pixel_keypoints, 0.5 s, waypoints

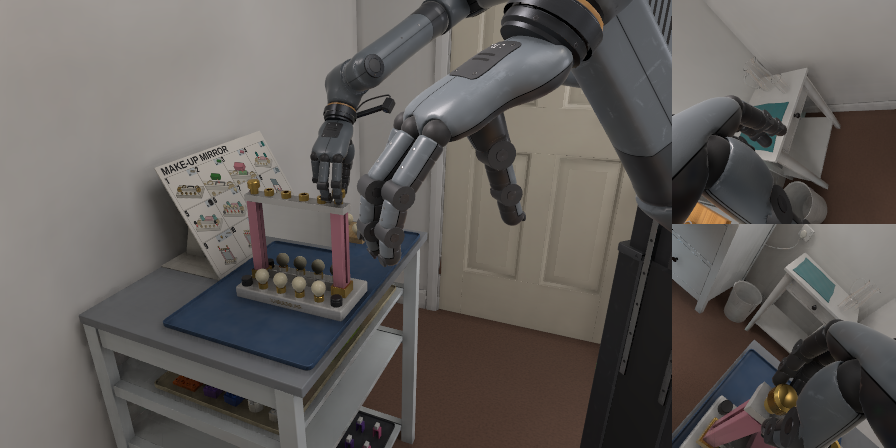R 5 -62 962, 4 92 40, -37 38 -85, 31, tips 16 23 123, 26 70 125, 6 71 124, -13 40 65. L 85 -3 382, 4 92 38, 96 -14 24, 96, tips 17 13 122, 29 -106 123, 6 -107 125, -18 -107 121. Camera 1346, -4 -92 -38

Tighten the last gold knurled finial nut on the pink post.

R499359501494447493508455505t500504500i500496500m500496500r500500501 L616250501
